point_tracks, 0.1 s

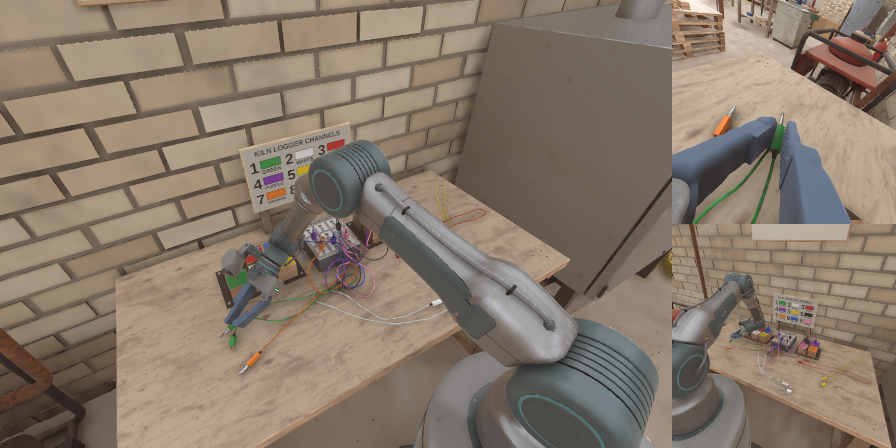R -263 245 804, -53 83 -18, -79 -40 46, 11. Base. Camera 760, -3 -77 -64
0: (258.6, 278.9, 0.826)
1: (235.4, 323.0, 0.797)
2: (227.6, 316.4, 0.811)
base: (0.000, 0.000, 0.000)

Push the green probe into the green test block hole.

0: (249.3, 266.3, 0.817)
1: (232.7, 312.0, 0.801)
2: (227.1, 308.6, 0.810)
